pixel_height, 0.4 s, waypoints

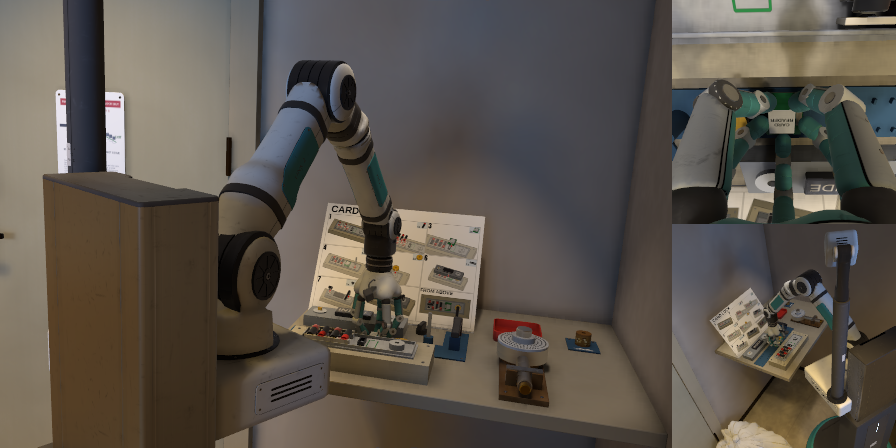R 112 500 1342, 0 100 0, -35 0 94, 36, tips 0 -25 145, 21 -9 146, 14 18 147, -18 23 147, -22 -9 147. Base. Camera 528, 1 19 98, 100 -5 0

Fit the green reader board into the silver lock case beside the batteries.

R374330033500500500484t500504498i490505495m490488493r509489494l514506492 B500500500
